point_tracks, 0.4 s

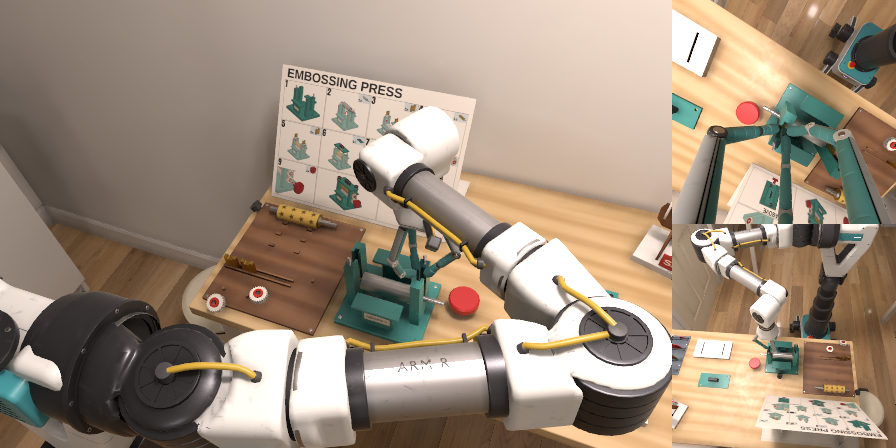R 143 80 983, 9 66 75, -92 -24 32, 11, tips 0 -15 196, 8 8 196, -7 8 197. Base. Camera 936, -9 -66 -75
0: (419.2, 223.7, 0.893)
1: (426.4, 271.7, 0.978)
2: (408.9, 266.8, 0.988)
3: (0.000, -0.015, 0.196)
4: (0.008, 0.008, 0.196)
5: (-0.007, 0.008, 0.197)
base: (0.000, 0.000, 0.000)

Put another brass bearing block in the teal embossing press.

0: (419.2, 223.7, 0.893)
1: (430.0, 272.6, 0.975)
2: (405.3, 265.8, 0.990)
3: (0.000, -0.017, 0.198)
4: (0.016, 0.010, 0.199)
5: (-0.017, 0.010, 0.199)
